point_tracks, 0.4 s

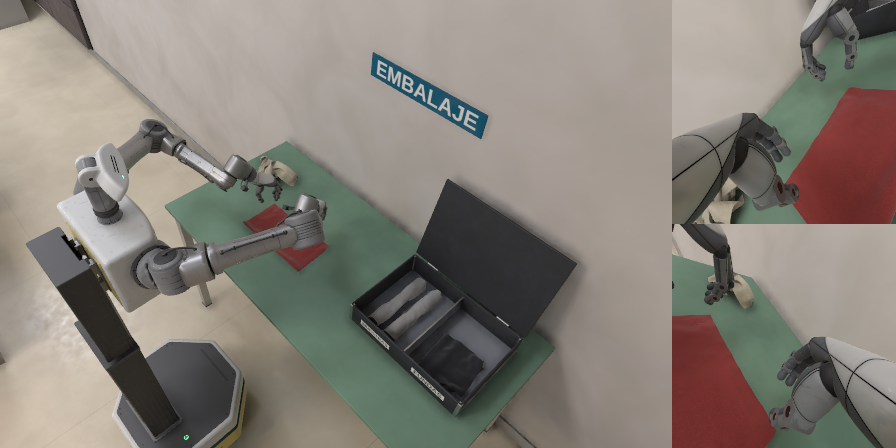R -88 -9 1984, -1 67 74, 32 -70 64, 41, tips 14 22 134, 25 79 136, 7 79 136, -11 80 132. L -282 -107 2066, -2 65 76, -93 26 -26, 41, tips 14 -22 134, 25 -79 135, 7 -79 135, -12 -80 131. Base. Camera 1603, 2 -67 -75
0: (312.4, 199.8, 1.895)
1: (310.5, 226.1, 1.964)
2: (315.7, 215.5, 2.004)
3: (0.014, 0.022, 0.134)
4: (0.025, 0.079, 0.136)
5: (0.007, 0.079, 0.136)
6: (-0.011, 0.080, 0.132)
10: (265.6, 177.0, 1.975)
11: (261.0, 199.4, 2.058)
12: (274.9, 195.7, 2.074)
13: (0.014, -0.022, 0.134)
14: (0.025, -0.079, 0.135)
15: (0.007, -0.079, 0.135)
16: (-0.012, -0.080, 0.131)
base: (0.000, 0.000, 0.000)

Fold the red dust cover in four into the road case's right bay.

0: (307.5, 198.1, 1.910)
1: (307.9, 224.5, 1.978)
2: (309.1, 213.5, 2.019)
4: (0.025, 0.079, 0.135)
5: (0.007, 0.079, 0.135)
10: (264.2, 183.8, 1.956)
11: (259.3, 204.5, 2.046)
12: (274.1, 203.8, 2.050)
